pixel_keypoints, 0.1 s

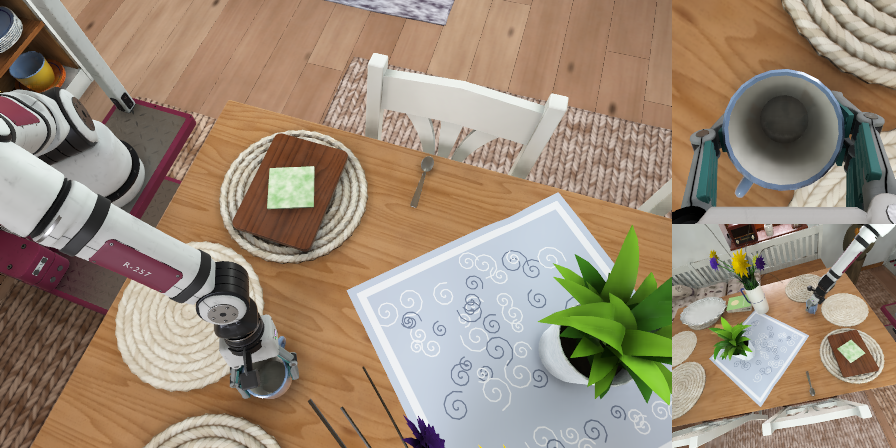R -119 272 781, 16 72 68, -97 23 -2, 77. Camera 1639, -7 -40 -91

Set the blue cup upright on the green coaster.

R411667482455714483407732484
